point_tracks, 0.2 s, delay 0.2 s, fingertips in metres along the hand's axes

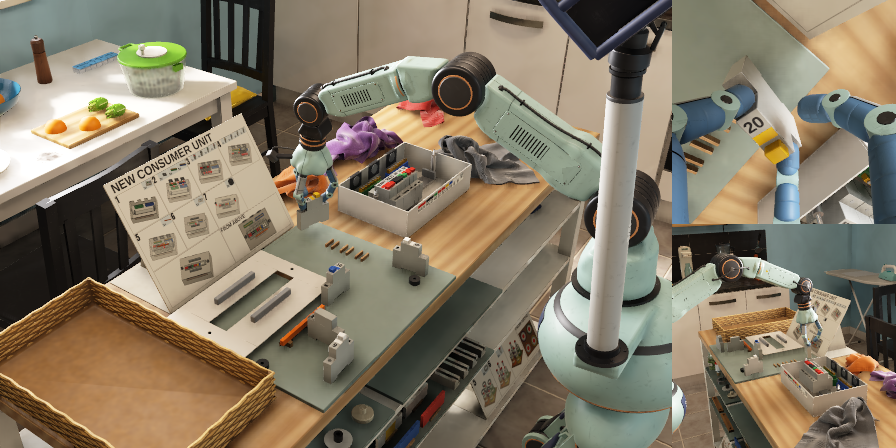R -63 -64 1881, -7 77 64, 45 -54 71, 39, tips 0 -31 146, 17 10 143, -26 18 146. Base. Camera 1074, 0 -84 -54
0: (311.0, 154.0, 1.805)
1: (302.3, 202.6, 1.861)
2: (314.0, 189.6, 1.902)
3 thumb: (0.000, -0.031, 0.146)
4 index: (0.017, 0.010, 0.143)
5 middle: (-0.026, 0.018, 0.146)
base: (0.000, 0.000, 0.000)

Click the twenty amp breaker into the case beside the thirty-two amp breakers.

0: (328.2, 119.8, 1.794)
1: (320.4, 167.7, 1.857)
2: (332.1, 159.5, 1.884)
3 thumb: (0.000, -0.022, 0.144)
4 index: (0.017, 0.009, 0.142)
5 middle: (-0.018, 0.007, 0.142)
